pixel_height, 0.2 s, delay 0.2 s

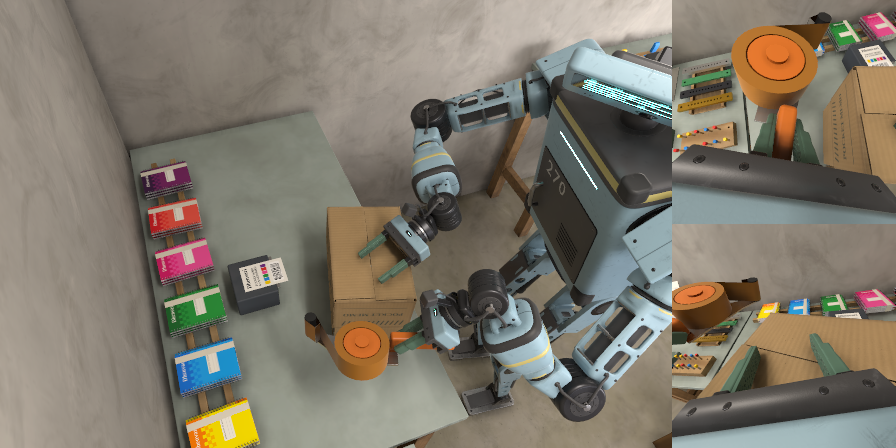R 116 974 630, -79 34 -51, -54 0 84, 70. L 161 954 434, -69 71 -14, 3 23 97, 22. Base. Camera 1211, 2 79 61, 100 -3 0

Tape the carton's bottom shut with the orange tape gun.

R371266228502500498500 L377305342477533499478 B500500500
